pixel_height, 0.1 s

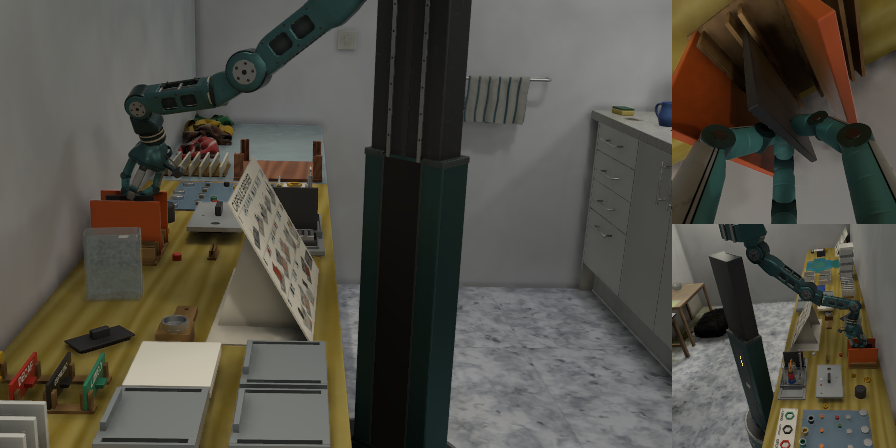R -473 494 1909, -41 91 -1, -77 -36 -53, 2, tips 0 -7 149, 13 8 152, -5 3 151. Base. Camera 620, 1 27 96, 100 -3 0

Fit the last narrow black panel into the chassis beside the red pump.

R130196131500500500520t500518487i469482476m528484475 B500500500
